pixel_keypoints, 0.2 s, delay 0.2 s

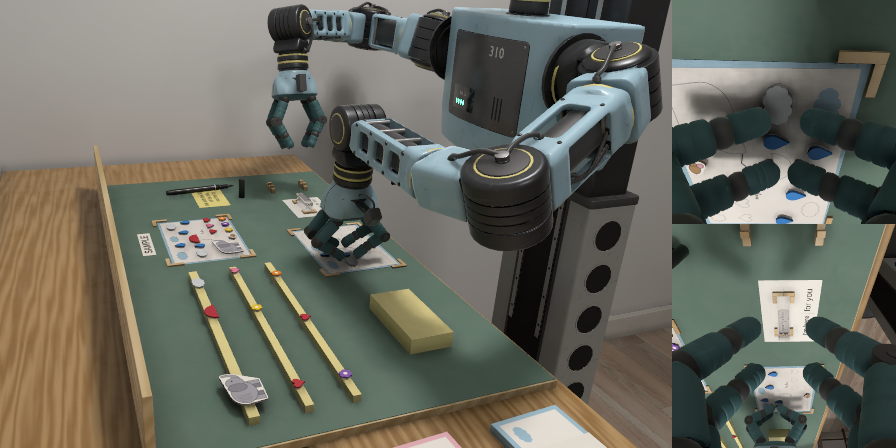R -75 -163 1248, 5 99 14, 93 -10 37, 28, tips 19 -22 131, 19 22 131, -19 22 131, -19 -22 131. L 13 54 1035, -9 89 46, -92 10 -38, 15, tips 19 16 109, 19 -15 109, -19 -10 108, -19 10 108. Base. Camera 451, 5 -93 -37

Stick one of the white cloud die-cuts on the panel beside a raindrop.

R457281500t500500500i500500500m500500500r500500500 L510455498491558497513553499t500500500i500499500m500494501r500506501 B500500500
